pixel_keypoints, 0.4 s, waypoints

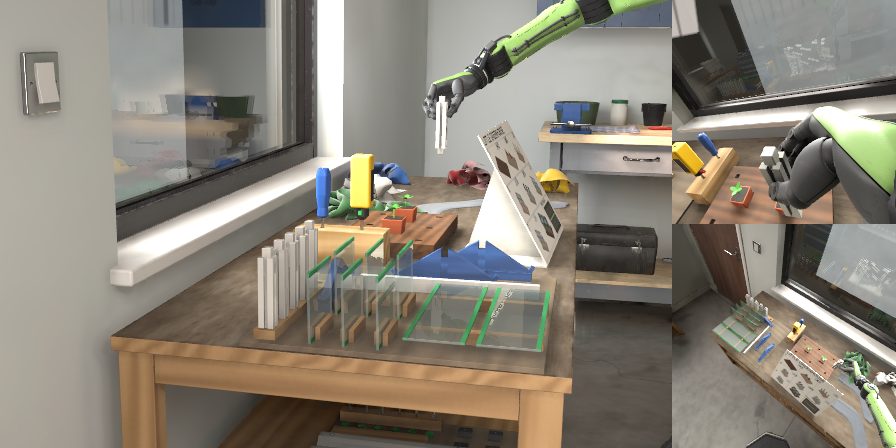R 253 -266 2210, -22 79 -58, -96 -5 29, 20, tips 15 28 124, 24 62 125, 6 63 125, -10 43 55. Base. Camera 451, 0 -98 -19

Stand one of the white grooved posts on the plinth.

R610339508608393509598392507t500509498i499495498m500496498r500499501 B500500500
